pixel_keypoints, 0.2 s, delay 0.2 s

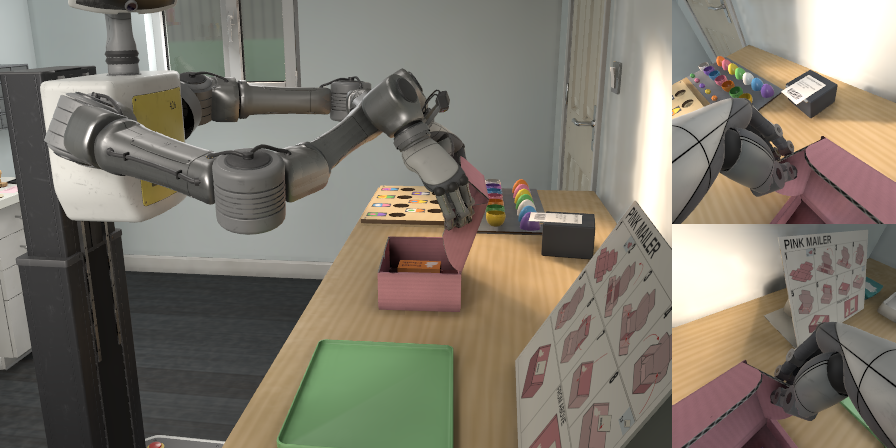R 217 -13 1190, 34 80 50, 33 39 -86, 0, tips 17 42 134, 26 57 136, 7 56 135, -11 55 131. L 257 -79 1420, 25 97 -8, -60 9 -79, 0, tips 17 -43 133, 26 -56 135, 5 -56 134, -11 -55 131. Base. Camera 1347, -3 -96 -28

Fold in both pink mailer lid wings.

R600397514614477517621485513t500498500i500501499m501502499r500502500 L606360499619442499623442499t502465481i494519491m500510494r500506497 B500500500
